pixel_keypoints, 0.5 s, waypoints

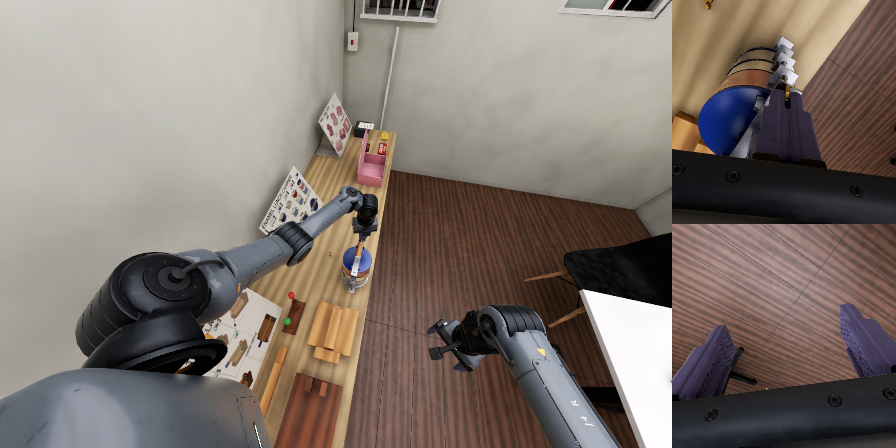R 315 357 647, 0 59 81, -50 -70 51, 94. L 114 58 969, 0 59 81, 99 -10 7, 3. Base. Head 60 54. Camera 1047, 0 -59 -81

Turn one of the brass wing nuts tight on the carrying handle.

R626672499 L528494499529526484522511516 B500500500 E500500
